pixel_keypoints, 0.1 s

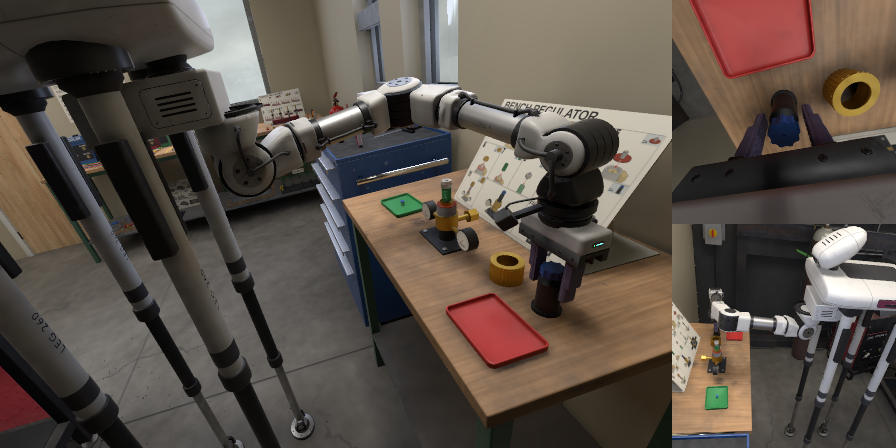R 351 96 507, 17 87 46, -21 -42 88, 49. Base. Camera 1282, -17 -87 -46

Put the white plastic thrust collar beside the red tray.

R730452458736574460699540465 B500500500
